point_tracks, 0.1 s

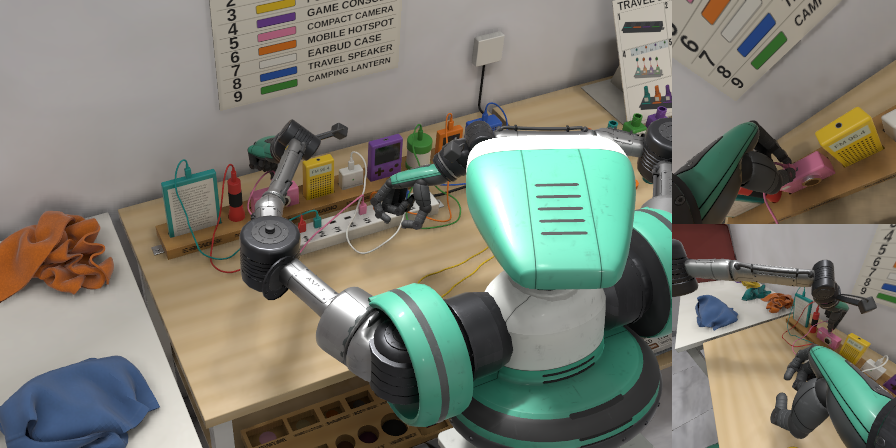R 108 7 1705, -26 95 18, -89 -30 33, 10, tips 17 29 106, 18 65 108, 7 43 74, -10 40 66, -21 39 60. L -126 -95 1923, -11 69 72, 49 67 -57, 0, tips 15 -35 125, 16 -53 126, 6 -45 66, -10 -42 59, -22 -41 53. Base. Camera 1324, 1 -74 -67
0: (411.7, 163.6, 1.684)
1: (401.5, 229.1, 1.700)
2: (386.5, 224.1, 1.710)
3: (0.017, 0.029, 0.106)
4: (0.018, 0.065, 0.108)
5: (0.007, 0.043, 0.074)
6: (-0.010, 0.040, 0.066)
7: (-0.021, 0.039, 0.060)
10: (277.4, 133.1, 1.837)
11: (276.0, 180.2, 1.917)
12: (271.7, 174.0, 1.929)
13: (0.015, -0.035, 0.125)
14: (0.016, -0.053, 0.126)
15: (0.006, -0.045, 0.066)
16: (-0.010, -0.042, 0.059)
17: (-0.022, -0.041, 0.053)
base: (0.000, 0.000, 0.000)

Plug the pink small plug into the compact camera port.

0: (411.4, 163.6, 1.684)
1: (401.5, 229.1, 1.700)
2: (386.2, 224.1, 1.710)
7: (-0.021, 0.039, 0.059)
10: (276.7, 135.3, 1.840)
11: (275.5, 182.2, 1.921)
12: (271.1, 176.0, 1.932)
13: (0.017, -0.046, 0.122)
14: (0.018, -0.043, 0.123)
15: (0.006, -0.045, 0.065)
17: (-0.021, -0.041, 0.053)
